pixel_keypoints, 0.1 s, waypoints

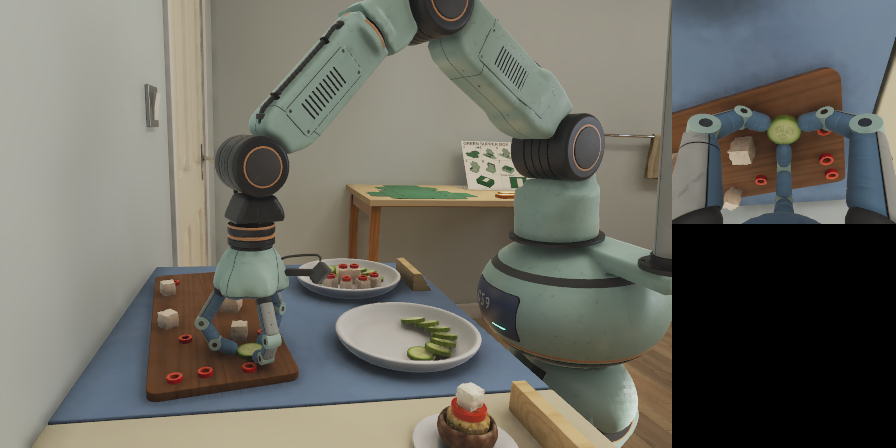R -113 174 621, -4 98 20, -45 16 -88, 34, tips 0 -25 132, 21 12 132, -22 12 132. Base. Camera 309, 3 -98 -20

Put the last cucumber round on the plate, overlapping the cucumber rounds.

R416554498425675488407692509t500502500i497498499m505498498 B501501500
